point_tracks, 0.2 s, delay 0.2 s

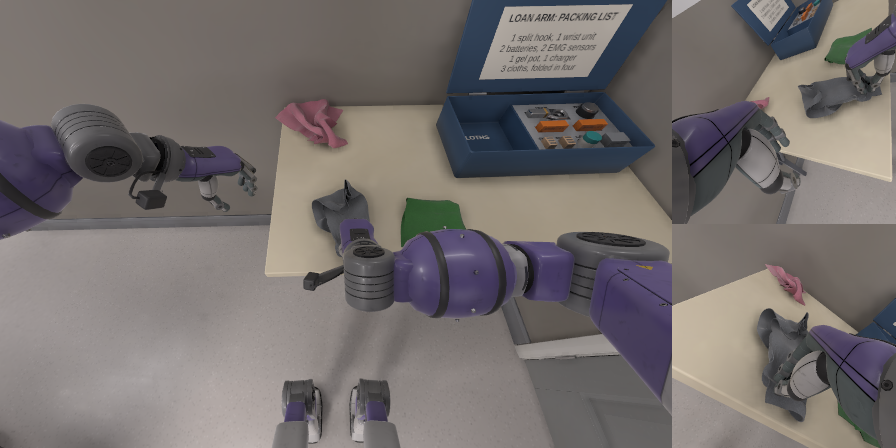R 28 59 558, 0 42 91, 0 -91 42, 0, tips 14 40 125, 21 53 126, 4 52 126, -12 47 122. L -196 -53 501, 0 50 87, -70 62 -35, 41, tips 15 -19 124, 21 -75 126, 4 -75 125, -12 -75 122. Base. Head 0 60. Camera 1290, 0 -50 -87
0: (351.1, 227.5, 0.450)
1: (347.9, 254.0, 0.554)
2: (347.6, 245.4, 0.563)
3: (0.014, 0.040, 0.125)
4: (0.021, 0.053, 0.126)
5: (0.004, 0.052, 0.126)
6: (-0.012, 0.047, 0.122)
10: (209.7, 151.0, 0.397)
11: (222.8, 205.3, 0.490)
12: (248.7, 187.4, 0.511)
13: (0.015, -0.019, 0.124)
14: (0.021, -0.075, 0.126)
15: (0.004, -0.075, 0.125)
16: (-0.012, -0.075, 0.122)
base: (0.000, 0.000, 0.000)
head: (-0.001, 1.049)

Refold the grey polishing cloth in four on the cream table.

0: (352.5, 225.5, 0.446)
1: (349.1, 252.7, 0.550)
2: (348.9, 244.1, 0.559)
3: (0.016, 0.060, 0.117)
4: (0.020, 0.040, 0.121)
5: (0.005, 0.045, 0.123)
10: (209.8, 150.9, 0.397)
11: (222.9, 205.2, 0.490)
12: (248.7, 187.4, 0.512)
13: (0.015, -0.018, 0.124)
14: (0.021, -0.075, 0.125)
